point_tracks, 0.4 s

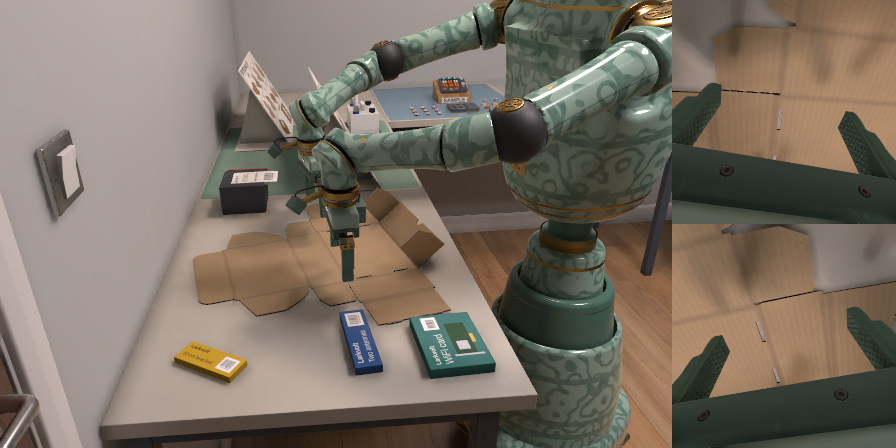R -43 -50 1278, 7 91 42, -29 -38 88, 110. L 11 62 1050, 3 86 51, -18 -49 85, 110. Base. Camera 1370, -4 -90 -43
0: (312.1, 151.5, 1.228)
1: (324.3, 211.6, 1.221)
2: (309.3, 191.9, 1.335)
10: (339.0, 199.9, 0.989)
11: (334.4, 238.0, 1.105)
12: (347.4, 275.4, 0.995)
base: (0.000, 0.000, 0.000)

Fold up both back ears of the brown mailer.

0: (304.6, 154.2, 1.233)
1: (315.6, 214.3, 1.226)
2: (300.9, 194.5, 1.339)
10: (335.0, 204.0, 0.979)
11: (331.1, 244.9, 1.091)
12: (343.6, 280.7, 0.978)
